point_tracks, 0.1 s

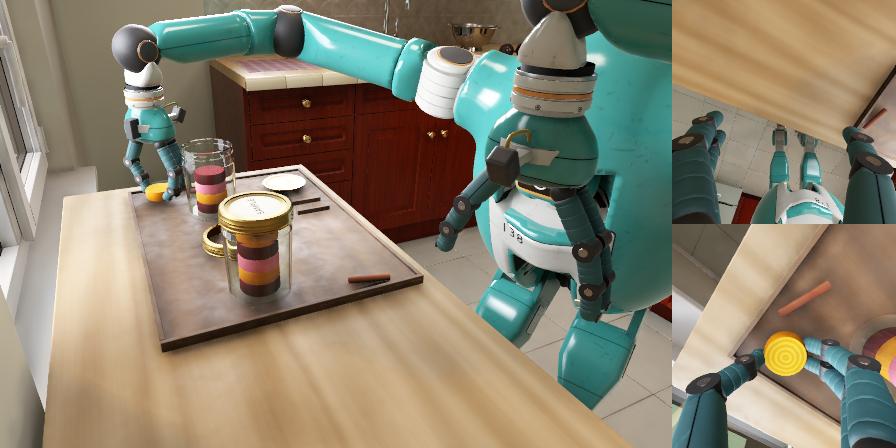R -316 -65 860, -2 89 45, 92 20 -34, 38, tips 0 -27 145, 12 28 146, -12 28 146. L 167 39 451, -2 89 45, -71 -33 63, 126, tips 0 75 145, 12 -74 147, -12 -74 147. Base. Camera 363, 2 -89 -45
0: (147.4, 120.4, 0.806)
1: (144.8, 184.1, 0.870)
2: (170.7, 189.6, 0.850)
3: (0.000, -0.027, 0.145)
4: (0.012, 0.028, 0.146)
5: (-0.012, 0.028, 0.146)
10: (540.2, 140.0, 0.398)
11: (447.0, 237.6, 0.497)
12: (595.2, 297.6, 0.406)
13: (0.000, 0.075, 0.145)
14: (0.012, -0.074, 0.147)
15: (-0.012, -0.074, 0.147)
base: (0.000, 0.000, 0.000)

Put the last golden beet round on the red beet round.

0: (144.3, 102.2, 0.794)
1: (146.2, 169.3, 0.854)
2: (165.4, 172.8, 0.839)
3: (0.000, -0.011, 0.140)
4: (0.012, 0.014, 0.143)
5: (-0.012, 0.015, 0.143)
10: (540.4, 139.9, 0.398)
11: (447.1, 237.5, 0.497)
12: (595.4, 297.5, 0.406)
